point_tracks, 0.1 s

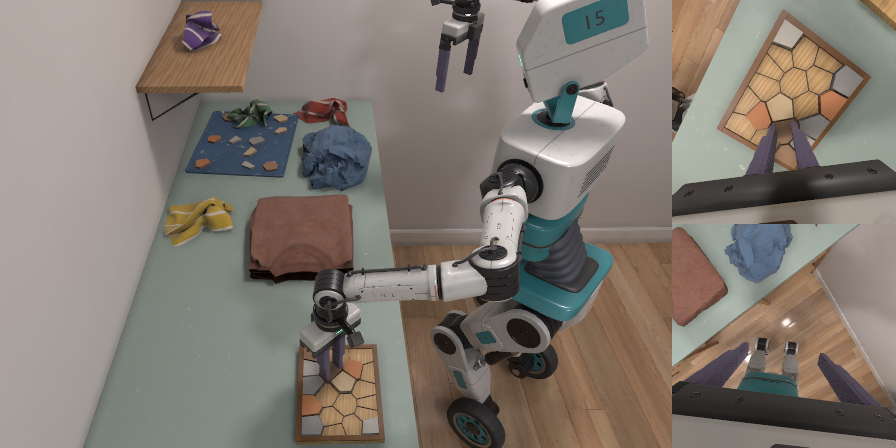R 326 -401 1476, 0 74 67, 68 -49 55, 128. L -11 315 1186, 0 74 67, -73 45 -51, 27. Base. Camera 1060, 0 -74 -67
0: (460.7, 34.2, 1.396)
1: (438.4, 86.4, 1.435)
2: (468.3, 68.0, 1.516)
10: (329.8, 332.8, 1.106)
11: (322.2, 372.1, 1.174)
12: (337.8, 359.7, 1.198)
base: (0.000, 0.000, 0.000)

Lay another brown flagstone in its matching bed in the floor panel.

0: (460.6, 34.2, 1.395)
1: (438.3, 86.4, 1.435)
2: (468.2, 68.0, 1.516)
10: (331.3, 326.6, 1.095)
11: (319.2, 369.1, 1.159)
12: (343.4, 351.9, 1.192)
